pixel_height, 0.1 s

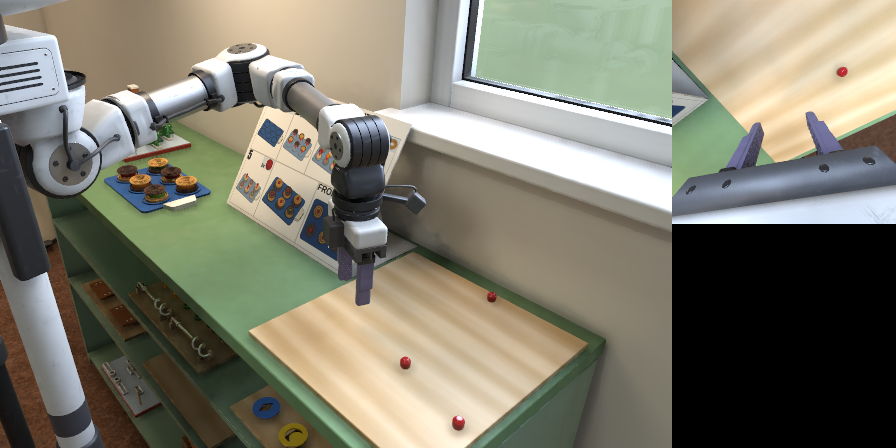R 28 467 699, -2 100 0, 35 1 -94, 60. Camera 560, 0 46 89, 100 0 0

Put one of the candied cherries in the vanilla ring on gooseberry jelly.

R379303088500509499500
